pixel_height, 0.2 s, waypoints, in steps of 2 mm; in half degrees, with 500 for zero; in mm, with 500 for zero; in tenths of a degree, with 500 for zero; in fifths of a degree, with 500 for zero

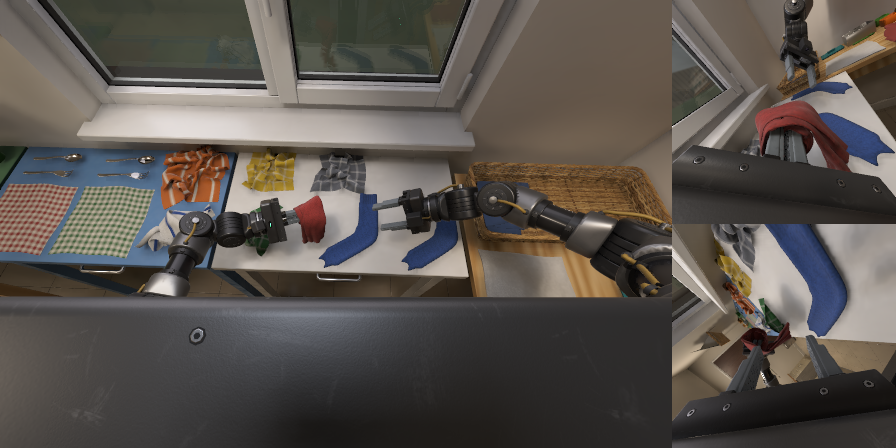R 125 670 344, -87 49 8, 40 78 -48, 60. L -74 660 351, 96 7 27, 14 71 -69, 3. Base. Head 0 64. Camera 1604, 0 90 43, 100 0 0

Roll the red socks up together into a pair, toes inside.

R381218468487504509504 L311211479519501500501 B500500500
